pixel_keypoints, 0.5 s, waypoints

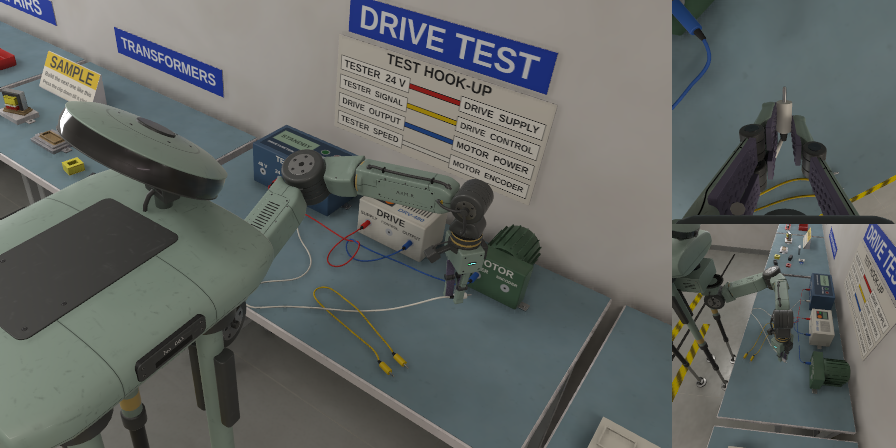R 264 151 1387, -1 79 61, 25 59 -77, 12. Base. Camera 1053, 5 -80 -60

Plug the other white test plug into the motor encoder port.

R665543536651600530659606542 B500500500
